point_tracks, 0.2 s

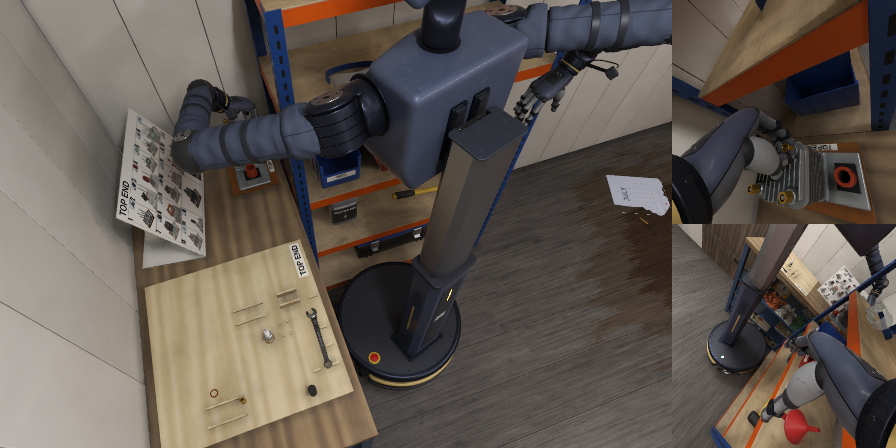R 601 -322 1259, 4 55 83, -88 41 -24, 96, tips 15 -12 123, 21 106 124, 4 106 125, -13 107 122, -28 104 102. L -277 -303 1349, 3 55 84, -69 62 -38, 4, tips 16 -36 124, 24 -55 126, 6 -54 124, -10 -40 62, -21 -39 56. Base. Camera 1135, -4 -55 -83
0: (554.1, 80.5, 1.159)
1: (553.0, 107.4, 1.272)
2: (523.0, 121.2, 1.245)
3: (0.015, -0.012, 0.123)
4: (0.021, 0.106, 0.124)
5: (0.004, 0.106, 0.125)
6: (-0.013, 0.107, 0.122)
7: (-0.028, 0.104, 0.102)
10: (239.4, 97.3, 1.249)
11: (244.9, 129.4, 1.345)
12: (250.6, 125.4, 1.354)
13: (0.016, -0.036, 0.124)
14: (0.024, -0.055, 0.126)
15: (0.006, -0.054, 0.124)
16: (-0.010, -0.040, 0.062)
17: (-0.021, -0.039, 0.056)
base: (0.000, 0.000, 0.000)

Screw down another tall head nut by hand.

0: (554.2, 80.4, 1.159)
1: (553.1, 107.4, 1.273)
2: (523.1, 121.1, 1.245)
10: (239.7, 96.8, 1.249)
11: (245.1, 127.8, 1.347)
12: (251.2, 126.1, 1.351)
13: (0.016, -0.052, 0.118)
14: (0.021, -0.045, 0.121)
15: (0.006, -0.047, 0.121)
16: (-0.010, -0.040, 0.059)
17: (-0.021, -0.039, 0.054)
